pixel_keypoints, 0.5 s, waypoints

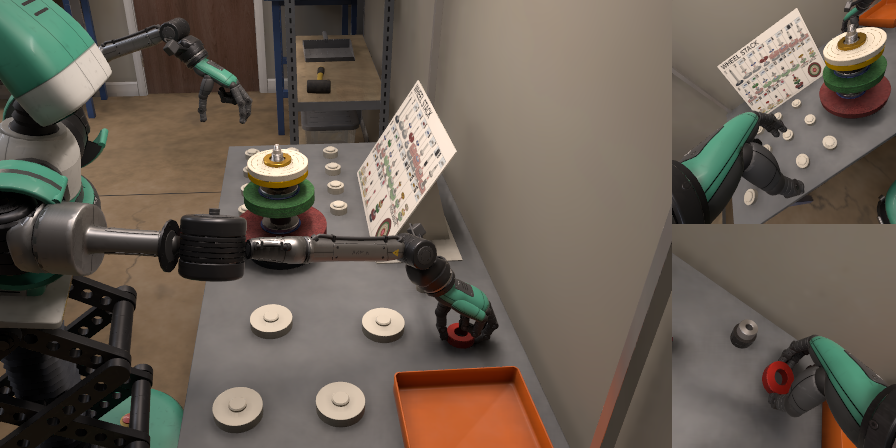R 231 201 1140, -1 85 53, 100 0 1, 44, tips 15 16 124, 23 76 125, 6 75 125, -10 40 57, -21 41 52. L -269 -256 1487, -1 92 38, -100 -3 4, 80, tips 15 1 124, 24 -94 125, 6 -95 125, -10 -40 66, -22 -39 59. Base. Camera 1574, 0 -85 -53

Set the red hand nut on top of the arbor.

R620549480599632480626629482t502528493i498483496m500486496r500502499l500501498 L384263500368339500406340500t500500500i500500500m500500500r500500500l500500500 B500500500
